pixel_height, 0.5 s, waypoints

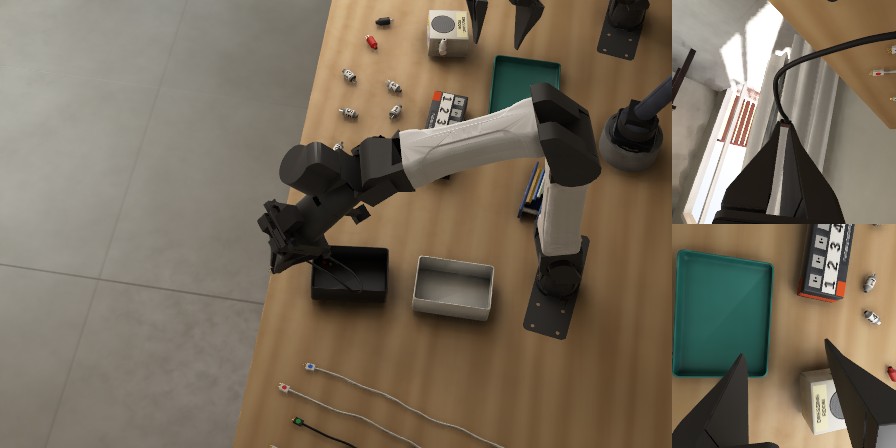R 304 1455 1310, -22 88 -42, -95 -29 -9, 75. L -59 1421 835, -67 68 -28, 45 7 -89, 9. Camera 1556, 1 84 54, 100 -2 0

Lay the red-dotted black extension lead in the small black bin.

R497039101 L291270088506470492496
